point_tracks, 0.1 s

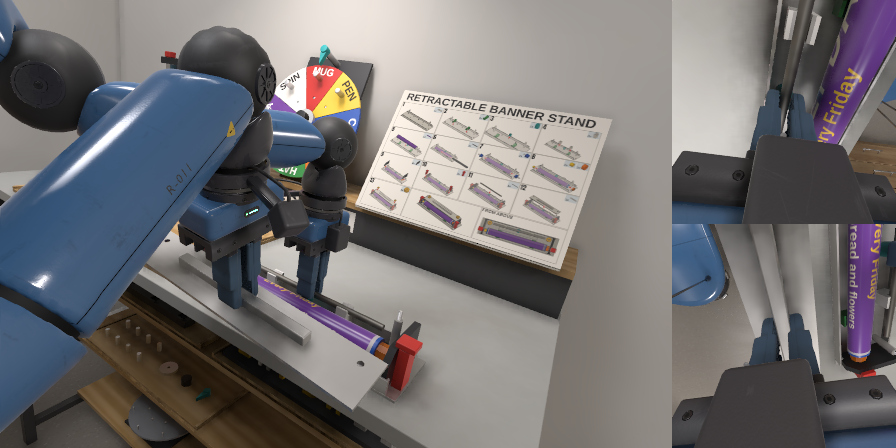R -108 72 431, -9 86 51, 59 -37 72, 13. L -41 98 612, -15 93 32, -56 19 -81, 11. Base. Camera 1258, 15 -94 -32
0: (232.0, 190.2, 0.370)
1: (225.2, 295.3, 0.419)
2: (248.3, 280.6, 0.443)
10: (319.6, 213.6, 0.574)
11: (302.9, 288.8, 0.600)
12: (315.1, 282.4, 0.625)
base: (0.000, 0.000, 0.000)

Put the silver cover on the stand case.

0: (231.7, 189.3, 0.370)
1: (229.8, 291.5, 0.423)
2: (243.7, 282.7, 0.438)
10: (319.5, 212.7, 0.572)
11: (301.3, 288.8, 0.595)
12: (316.3, 280.9, 0.627)
